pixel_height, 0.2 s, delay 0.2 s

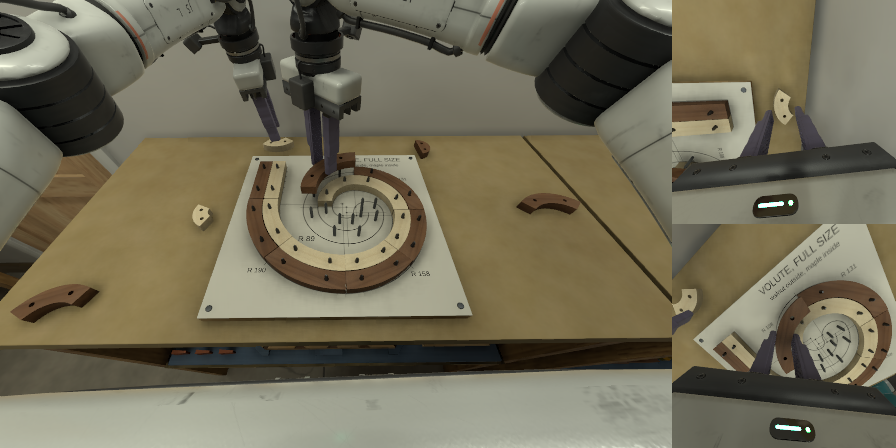R -24 285 370, 0 100 -1, 71 -1 -71, 29. L -157 308 534, 8 98 16, -17 -14 98, 41. Base. Head -2 53. Camera 366, 0 80 60, 100 0 0

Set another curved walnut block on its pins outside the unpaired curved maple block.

R322162079501500501488 L273128058 B500500500
